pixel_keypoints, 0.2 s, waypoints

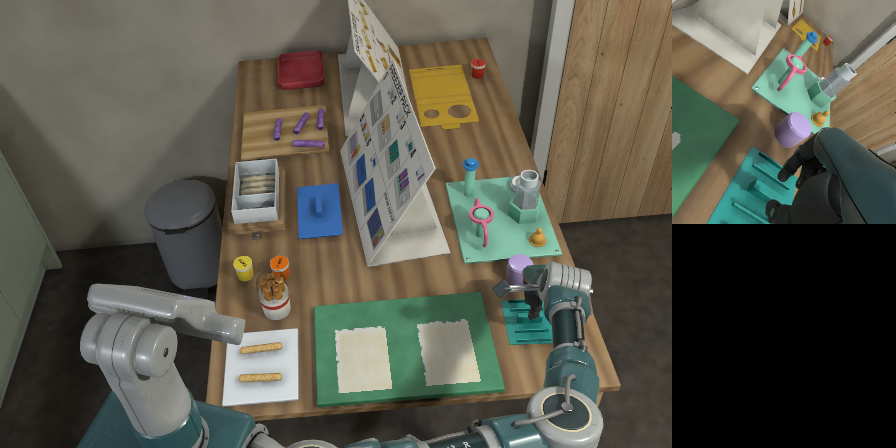R 390 166 1399, 8 69 71, 1 -72 70, 12, tips 15 28 124, 15 66 126, 6 44 74, -10 40 66, -21 39 60. Base. Camera 1995, -8 -70 -71

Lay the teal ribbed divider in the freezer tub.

R700571516694636516691621513t500504500i500494500m500500500r500501499l500500500 B500500500
